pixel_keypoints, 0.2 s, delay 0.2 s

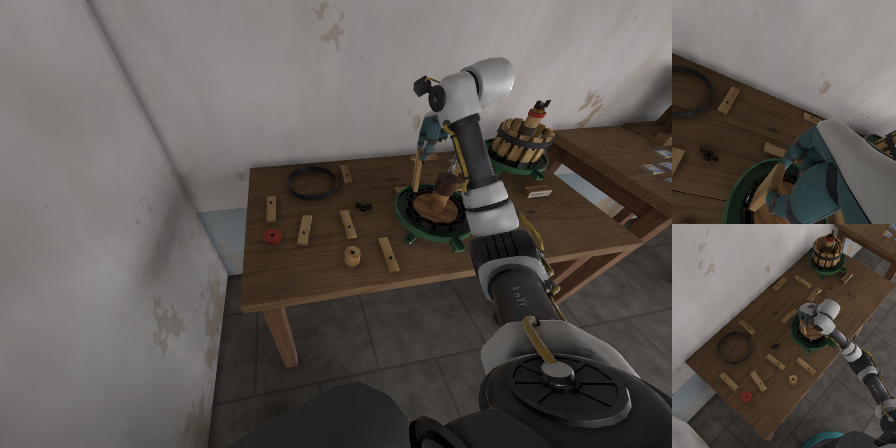R 224 -190 665, -15 70 70, 5 -70 71, 16, tips 15 25 125, 15 68 125, 6 44 66, -10 42 58, -21 41 53. Base. Head -26 43. Camera 632, 2 -69 -72

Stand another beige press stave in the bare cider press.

R605320501585394509583387493t501506499i501494499m500500500r500501499l501500500 B480547387 E500500
